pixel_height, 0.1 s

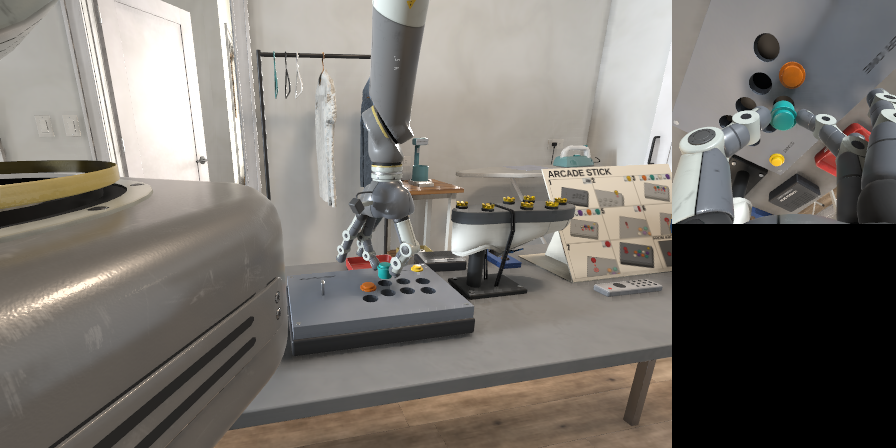R 97 271 660, 0 100 0, -68 0 73, 27, tips 0 -27 175, 30 99 175, 0 24 177, -30 95 176. Base. Camera 377, 0 27 96, 100 2 0

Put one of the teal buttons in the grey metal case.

R383268093501500500485t500510497i500500500m500483494r500500500
